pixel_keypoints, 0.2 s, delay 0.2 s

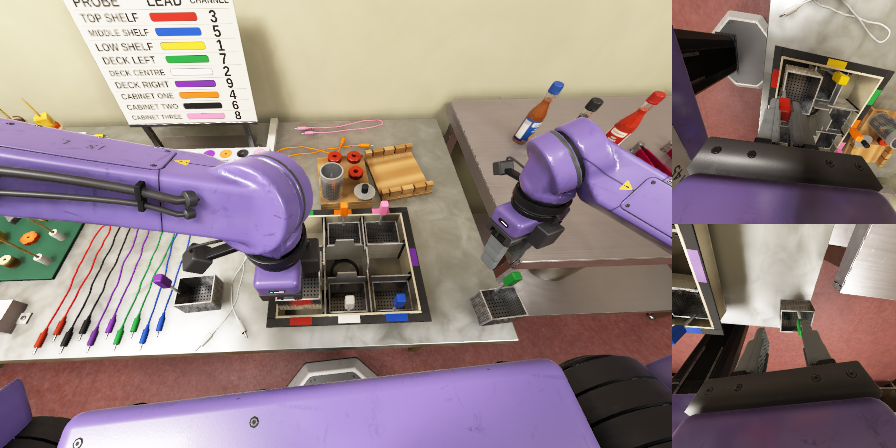R 304 56 495, 7 67 74, 94 -30 18, 46. L -66 93 416, 0 54 84, -4 -84 54, 16. Base. Head -6 57. Camera 621, 0 -54 -84

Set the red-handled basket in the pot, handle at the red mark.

R729495485672568490707561475 L442538508457581496455601517 B500500500 E500500
